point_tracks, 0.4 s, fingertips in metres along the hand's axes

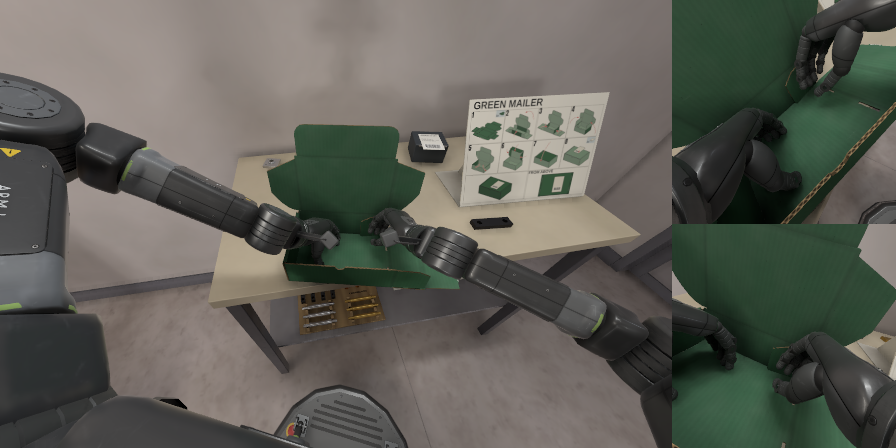R 98 30 597, -41 40 82, 0 -90 44, 14, tips 15 33 124, 21 62 126, 4 61 125, -12 62 121, -28 64 110. L -18 74 595, 21 70 68, -39 70 -60, 64, tips 15 -7 124, 21 -86 126, 4 -86 125, -12 -88 121, -28 -90 109. Base. Head 13 45. Camera 1384, -1 -68 -73
0: (403.9, 214.6, 0.499)
1: (373.8, 241.0, 0.590)
2: (372.9, 228.8, 0.605)
3 thumb: (0.015, 0.033, 0.124)
4 index: (0.021, 0.062, 0.126)
5 middle: (0.004, 0.061, 0.125)
6 ring: (-0.012, 0.062, 0.121)
7 little: (-0.028, 0.064, 0.110)
10: (315.2, 218.3, 0.513)
11: (320.8, 265.2, 0.570)
12: (334.3, 239.6, 0.620)
13 thumb: (0.015, -0.007, 0.124)
14 index: (0.021, -0.086, 0.126)
15 middle: (0.004, -0.086, 0.125)
16 ring: (-0.012, -0.088, 0.121)
17 little: (-0.028, -0.090, 0.109)
base: (0.000, 0.000, 0.000)
head: (0.228, 0.782)

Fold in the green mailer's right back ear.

0: (432.7, 206.7, 0.474)
1: (395.4, 241.1, 0.550)
2: (393.2, 229.0, 0.570)
3 thumb: (0.015, 0.032, 0.124)
4 index: (0.021, 0.061, 0.126)
5 middle: (0.004, 0.062, 0.125)
6 ring: (-0.012, 0.062, 0.122)
10: (314.7, 221.8, 0.519)
11: (320.5, 267.7, 0.577)
12: (333.7, 242.3, 0.626)
13 thumb: (0.015, -0.008, 0.124)
14 index: (0.021, -0.087, 0.126)
